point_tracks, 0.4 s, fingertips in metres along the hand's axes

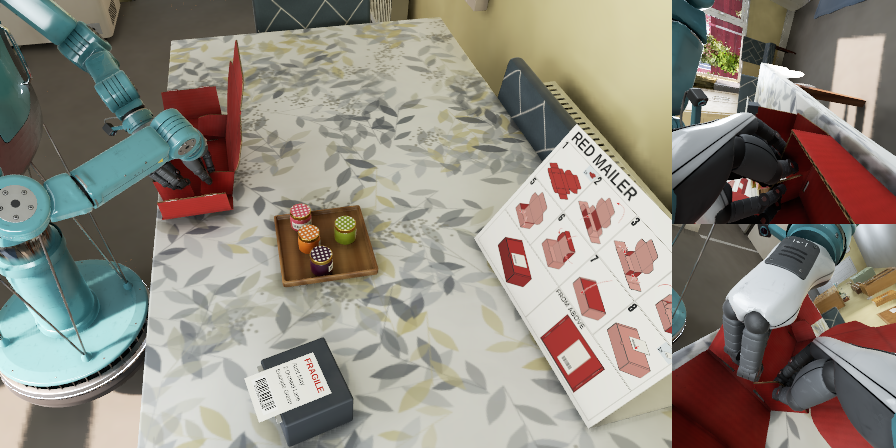R -283 -103 1177, 20 66 72, -17 -70 69, 0, tips 13 41 124, 20 52 125, 5 53 125. L -339 -93 1172, 55 52 66, -19 -69 70, 0, tips 18 -41 124, 22 -53 125, 3 -53 125. Base. Camera 831, -1 -70 -71
0: (183.8, 133.4, 1.090)
1: (206.0, 179.1, 1.170)
2: (206.0, 173.2, 1.184)
3 thumb: (0.013, 0.041, 0.124)
4 index: (0.020, 0.052, 0.125)
5 middle: (0.005, 0.053, 0.125)
10: (136.5, 146.7, 1.093)
11: (179.9, 177.3, 1.179)
12: (179.8, 183.2, 1.165)
13 thumb: (0.018, -0.041, 0.124)
14 index: (0.022, -0.053, 0.125)
15 middle: (0.003, -0.053, 0.125)
base: (0.000, 0.000, 0.000)

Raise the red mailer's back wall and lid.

0: (182.5, 137.6, 1.098)
1: (203.8, 183.0, 1.177)
2: (203.7, 177.2, 1.191)
3 thumb: (0.021, 0.065, 0.113)
4 index: (0.020, 0.036, 0.118)
5 middle: (0.005, 0.047, 0.122)
10: (140.4, 150.7, 1.102)
11: (184.3, 179.9, 1.188)
12: (184.2, 185.8, 1.174)
13 thumb: (0.017, -0.066, 0.113)
14 index: (0.020, -0.039, 0.118)
15 middle: (0.005, -0.045, 0.120)
